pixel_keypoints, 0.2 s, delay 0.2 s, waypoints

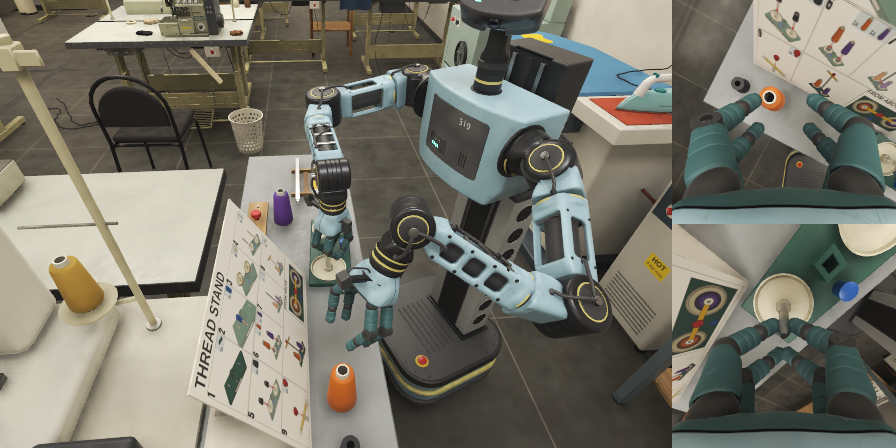R -7 65 930, 0 76 65, 70 -46 54, 6, tips 19 -11 130, 19 11 130, -19 4 130, -19 -6 130. L 23 179 654, -41 83 39, -54 -56 63, 46, tips 19 31 131, 19 -31 131, -19 -31 131, -19 31 131. Base. Camera 754, 1 -76 -66

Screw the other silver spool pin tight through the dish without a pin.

R489483494485539504493541486t500525484i500462472m500465469r500536471 L544572500503635497523673502t500500500i500500500m500500500r500500500 B500500500
